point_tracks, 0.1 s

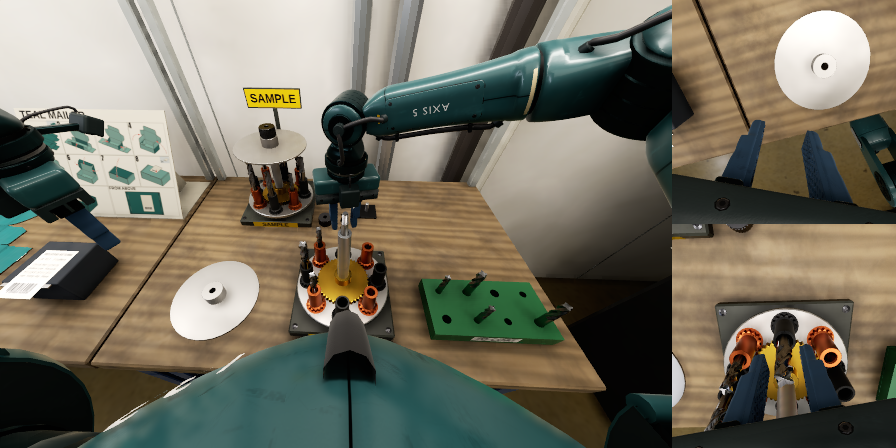R 17 -5 468, 0 69 72, 99 -12 11, 30. L -359 15 341, 1 69 72, 85 38 -37, 36. Base. Camera 487, 0 -69 -72
0: (344.8, 171.3, 0.381)
1: (331.3, 222.0, 0.465)
2: (354.7, 219.3, 0.471)
10: (18.0, 163.5, 0.254)
11: (107.7, 240.7, 0.330)
12: (91.0, 226.1, 0.351)
base: (0.000, 0.000, 0.000)

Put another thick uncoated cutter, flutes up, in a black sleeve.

0: (346.3, 157.5, 0.362)
1: (331.9, 212.9, 0.446)
2: (356.2, 210.2, 0.452)
10: (17.8, 163.3, 0.254)
11: (107.6, 240.6, 0.330)
12: (90.9, 225.9, 0.351)
